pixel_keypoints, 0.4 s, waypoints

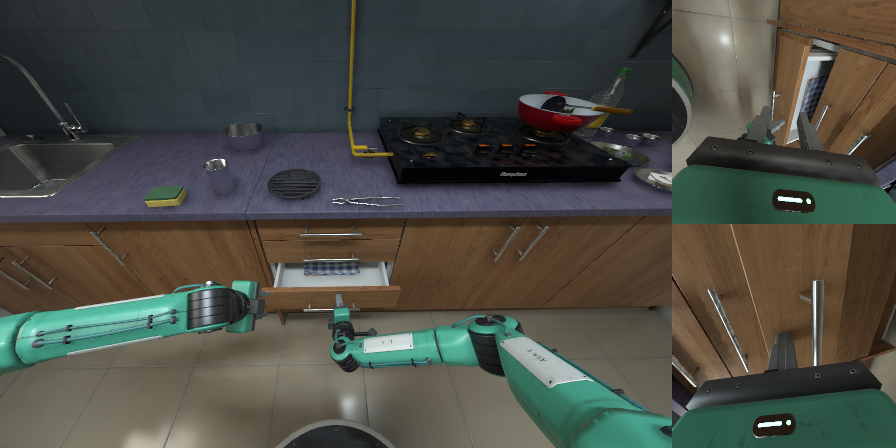R 10 264 846, -9 -48 87, 4 88 48, 0. L -197 218 646, 20 28 94, 3 -96 28, 40. Base. Head 0 42. Camera 1269, 0 -74 -67

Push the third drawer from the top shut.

R504630548501588542501594541 L401621500428601500426636500 B500500500
